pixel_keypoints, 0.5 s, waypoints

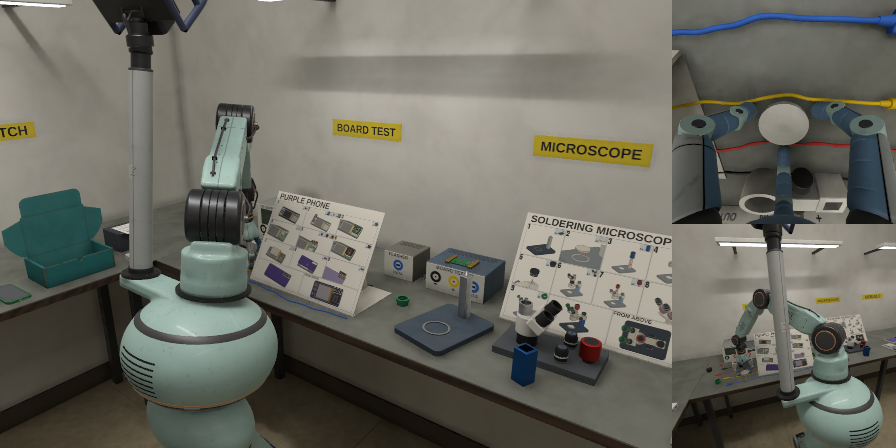R -303 130 1788, 2 95 31, -39 -28 88, 70, tips 0 -43 146, 37 22 146, -38 21 146. Base. Camera 686, -1 -95 -31

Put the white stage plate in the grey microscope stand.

R409506500414562503409549497t500508500i495497500m505497500
